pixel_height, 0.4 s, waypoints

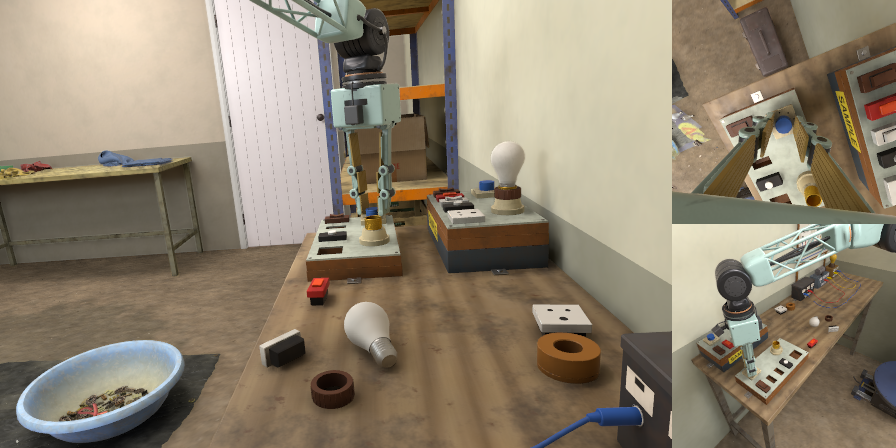R 61 212 995, 0 100 0, 83 0 -55, 38. Base. Camera 294, -2 25 97, 100 9 0

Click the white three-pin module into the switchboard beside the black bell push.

R372187115500499500498 B500500500
